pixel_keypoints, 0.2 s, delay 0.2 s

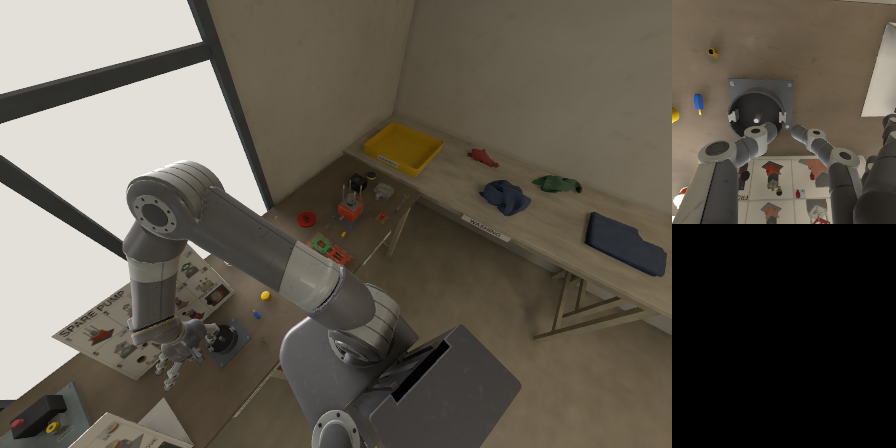R -451 416 760, -3 63 78, -66 57 -49, 18, tips 0 -22 176, 30 124 157, 0 20 179, -30 124 157. Base. Camera 1786, 0 -60 -80

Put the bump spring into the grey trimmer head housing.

R357646492380653496366669490t500494500i500500500m500506500r500500500 B500500500
